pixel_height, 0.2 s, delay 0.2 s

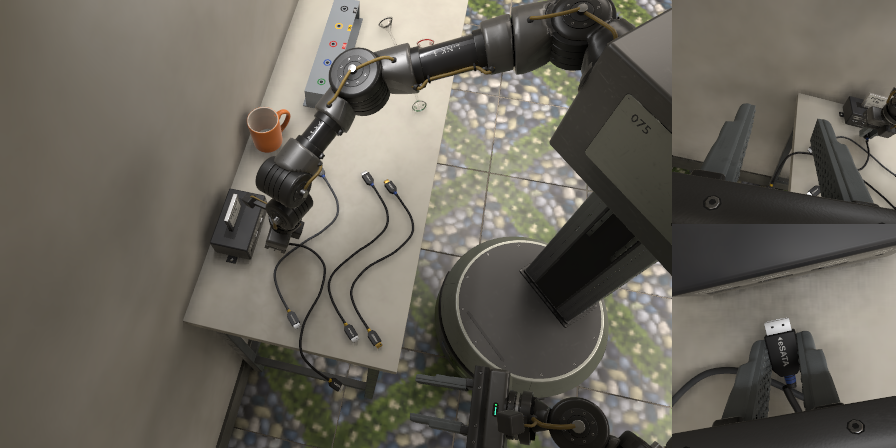R -175 1170 492, -25 97 6, 22 0 97, 21. L 100 830 92, -92 33 20, 21 -2 98, 44. Camera 1203, -3 91 41, 100 3 0

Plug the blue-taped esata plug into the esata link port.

R274238033500500500479 L421398373
